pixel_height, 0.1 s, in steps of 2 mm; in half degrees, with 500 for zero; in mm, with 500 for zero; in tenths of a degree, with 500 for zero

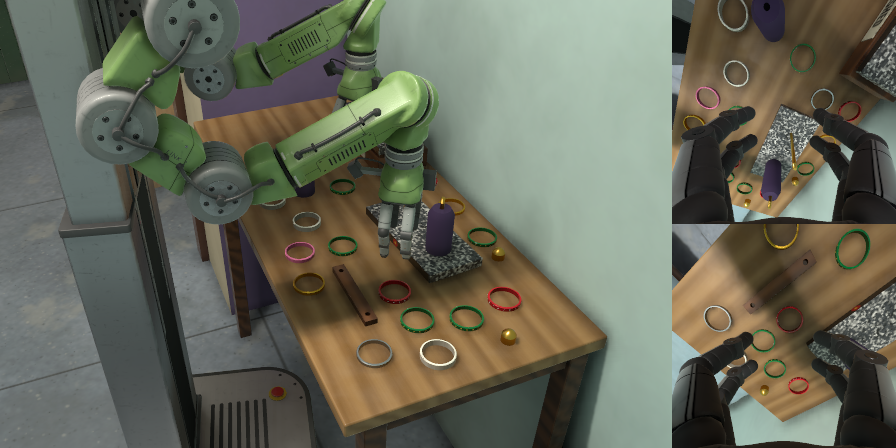R 98 674 916, 0 100 1, 24 -1 97, 67, tips 18 -42 147, 18 41 146, -18 41 146, -18 -41 146. L 39 634 1211, -1 100 1, 67 0 74, 64, tips 18 40 146, 18 -40 146, -18 -40 146, -18 40 146. Base. Camera 1617, -1 58 82, 100 2 0

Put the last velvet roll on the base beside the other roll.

R395231473499500499501t500500500i500500500m500500500r500499500 L356132492499500499500t500499500i500500500m500500500r500500500 B475533535
